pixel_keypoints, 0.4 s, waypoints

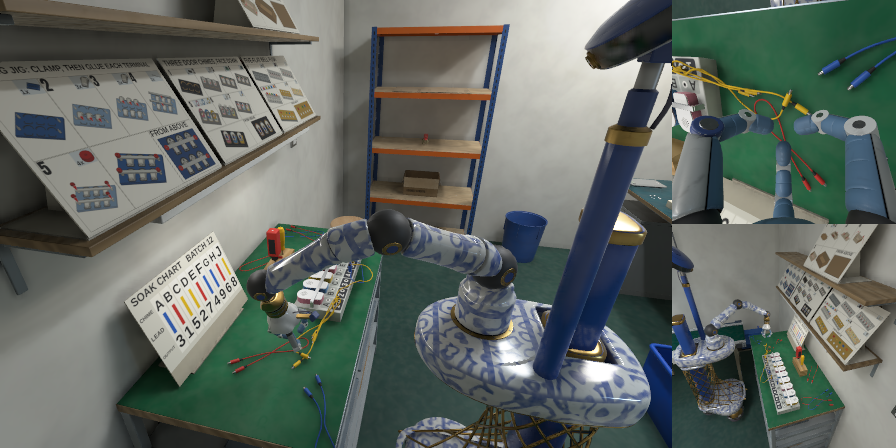R -113 323 1008, 24 71 66, -62 64 -46, 26, tips 0 -21 133, 18 11 132, -19 10 132. Base. Camera 837, 0 -90 -43

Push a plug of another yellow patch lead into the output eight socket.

R434664487457675498448697500t500500500i500500500m500500500 B500500500
